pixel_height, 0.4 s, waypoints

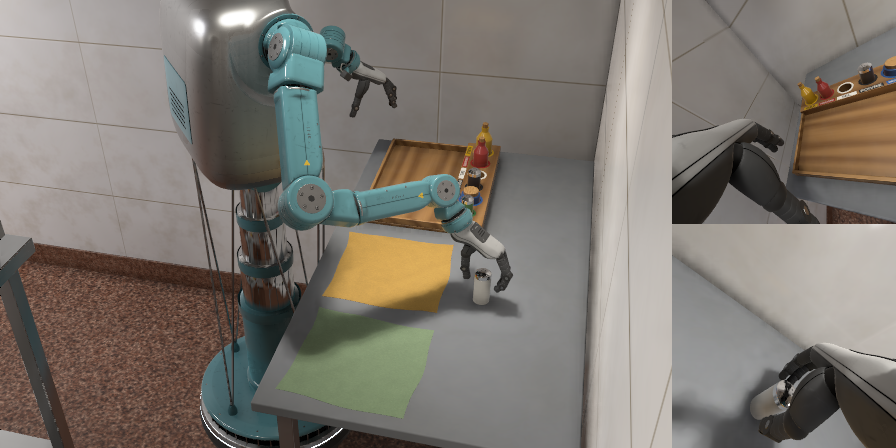R 273 1088 1364, 0 100 0, 86 0 -51, 57, tips 15 11 124, 21 82 126, 4 83 125. L 65 980 1957, 1 100 1, -91 1 -42, 96, tips 15 12 123, 21 -106 124, 4 -106 125. Base. Camera 1147, -2 57 82, 100 3 0

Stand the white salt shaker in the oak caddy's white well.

R482277060500500500475t500513500i500487500m500487500 L372107167499500501500 B500500500
